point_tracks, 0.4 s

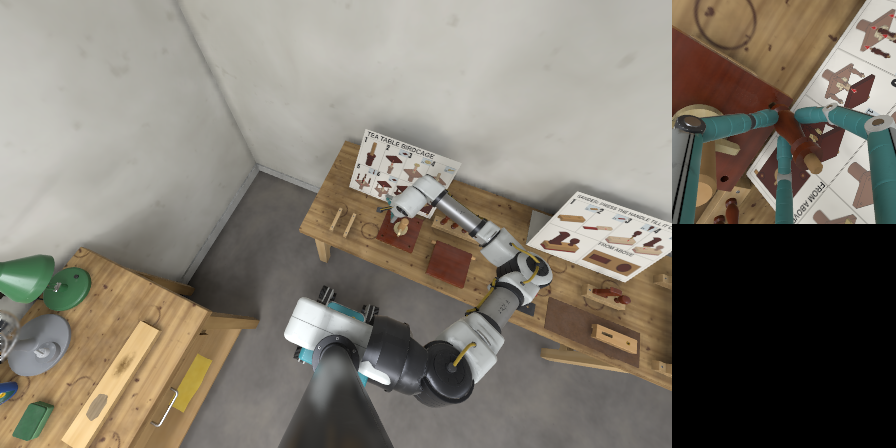R 245 -67 1130, 5 0 100, 32 -95 -2, 20, tips 0 -13 199, 15 10 198, -15 9 199. Base. Camera 1983, 0 -36 -93
0: (398.4, 205.4, 1.010)
1: (391.4, 211.6, 1.130)
2: (394.5, 202.7, 1.129)
3: (0.000, -0.013, 0.199)
4: (0.015, 0.010, 0.198)
5: (-0.015, 0.009, 0.199)
base: (0.000, 0.000, 0.000)

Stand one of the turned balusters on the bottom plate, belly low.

0: (398.0, 205.2, 1.014)
1: (391.7, 210.6, 1.134)
2: (393.5, 205.1, 1.134)
3: (0.000, -0.004, 0.197)
4: (-0.004, 0.002, 0.191)
5: (0.005, 0.001, 0.192)
